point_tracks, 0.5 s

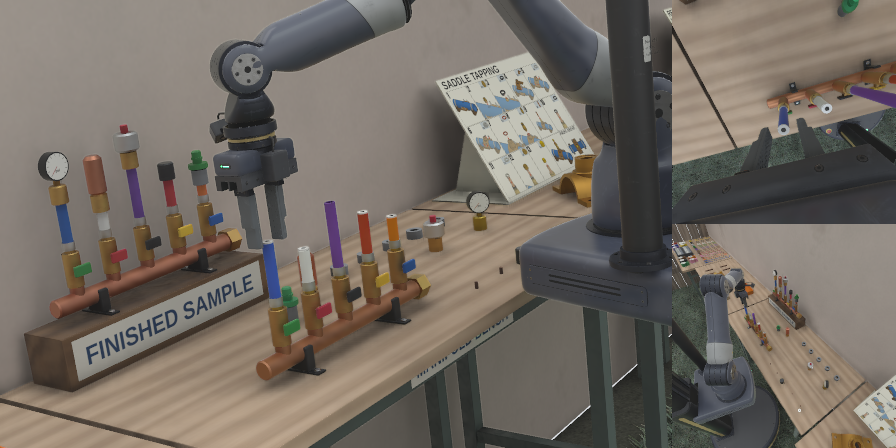R -92 14 1476, 13 96 24, 61 -27 75, 38. Base. Camera 562, -13 -96 -24
0: (252.0, 145.5, 1.447)
1: (251.1, 240.0, 1.454)
2: (279.8, 227.9, 1.497)
base: (0.000, 0.000, 0.000)

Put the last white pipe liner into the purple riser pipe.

0: (263.2, 98.1, 1.455)
1: (262.3, 192.3, 1.462)
2: (290.5, 181.6, 1.505)
